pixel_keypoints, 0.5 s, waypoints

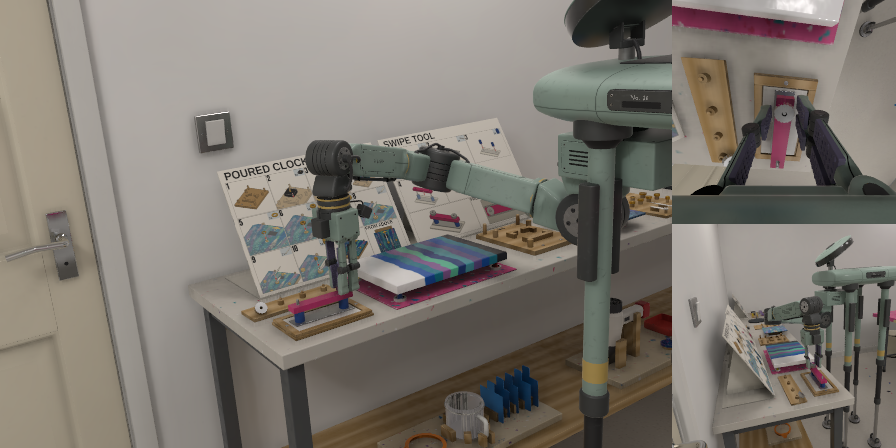R 10 112 1366, 9 96 26, 60 15 -78, 31. Base. Camera 539, -9 -96 -26

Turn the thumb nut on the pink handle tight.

R499496500502582491507585509 B500500500
